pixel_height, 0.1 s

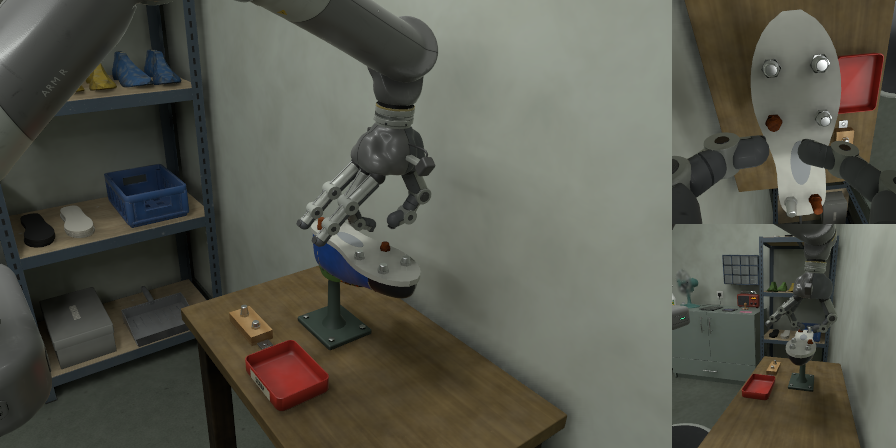R 76 385 837, -7 100 2, -90 -5 -44, 23, tips 0 -25 158, 30 125 157, 0 22 160, -30 125 157. Camera 644, 0 41 91, 100 0 0

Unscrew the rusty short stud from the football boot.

R382229253497518505501t500500500i500500500m500500500r500500500
